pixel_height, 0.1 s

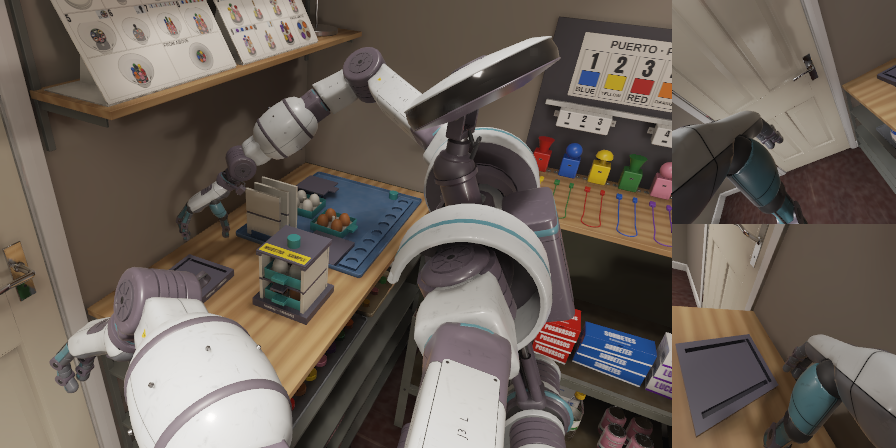R -356 826 1307, 1 100 0, -99 1 -16, 95, tips 22 0 153, 30 116 154, 6 116 154. L -304 627 533, -1 100 0, 96 1 -29, 119, tips 22 14 152, 30 -130 154, 6 -130 154. Base. Camera 931, 3 51 86, 100 -5 0

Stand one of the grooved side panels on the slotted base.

R195243075501501501501t500500500i500500500m500501500 L116387304500500500500 B500500500
